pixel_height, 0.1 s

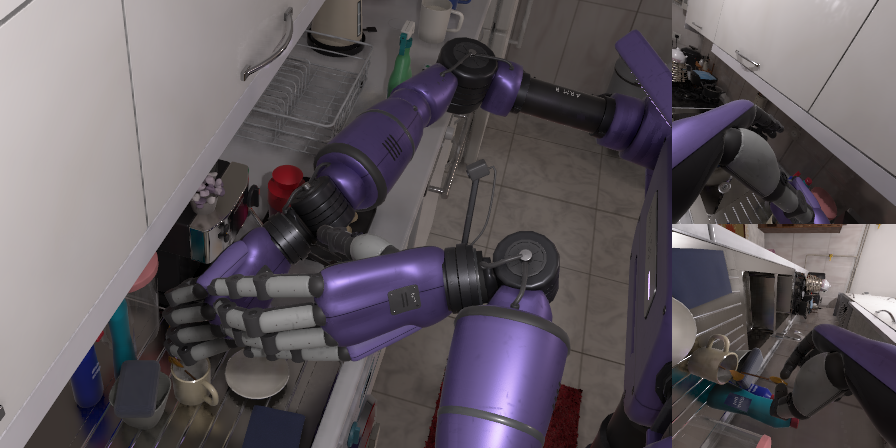R -203 1106 901, -83 55 10, -12 0 -99, 2, tips 30 60 195, 31 100 198, 11 77 114, -17 74 102, -38 71 92. L -16 821 792, -68 43 60, 69 9 72, 168, tips 26 19 216, 37 -182 218, 7 -183 219, -22 -184 213, -49 -181 180. Camera 1308, 5 68 73, 100 -8 0

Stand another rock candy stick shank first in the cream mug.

R174333185498500493498t501503499i501497499m500500500r500500500l501501499 L279263487500500500500
